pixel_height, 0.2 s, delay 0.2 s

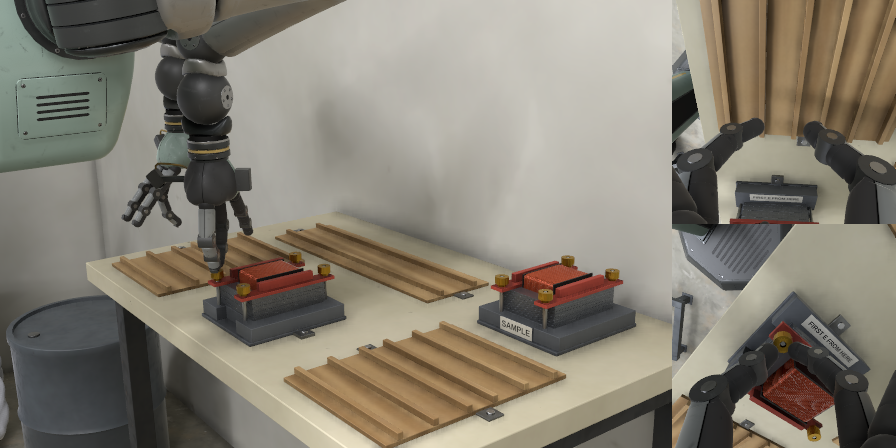R -186 376 1204, 0 100 1, 14 -1 99, 7, tips 0 -14 146, 23 103 129, 0 11 148, -23 103 129. L -262 370 1430, 0 100 0, 83 0 56, 33, tips 0 26 145, 23 -102 129, 0 -25 147, -23 -102 129. Base. Camera 470, -1 27 96, 100 3 0

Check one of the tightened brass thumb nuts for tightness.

R215255095500395499495t500504498i500500500m500497498r500499500 L189214100500500500501t500500500i500500500m500500500r500500499 B500500500
